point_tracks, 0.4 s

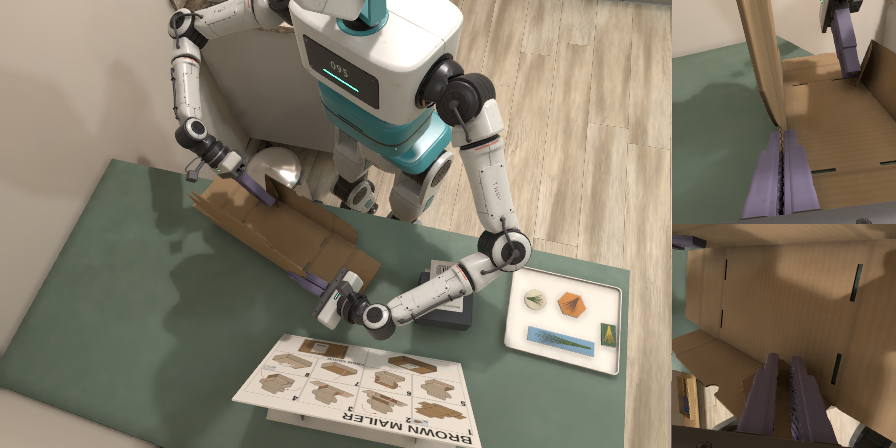R -185 -63 1127, 66 61 43, -50 -6 86, 12. L -100 123 1020, -73 -32 60, 56 -79 26, 2. Base. Camera 1023, -11 -39 -91
0: (233.5, 170.4, 1.075)
1: (269.4, 200.0, 1.113)
2: (265.1, 199.8, 1.141)
10: (329.9, 293.3, 0.948)
11: (297.1, 269.2, 1.023)
12: (291.9, 276.7, 1.017)
base: (0.000, 0.000, 0.000)

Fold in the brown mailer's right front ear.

0: (213.4, 169.7, 1.081)
1: (249.8, 199.1, 1.119)
2: (246.0, 199.0, 1.147)
10: (329.9, 293.2, 0.950)
11: (296.9, 269.6, 1.024)
12: (292.1, 276.3, 1.019)
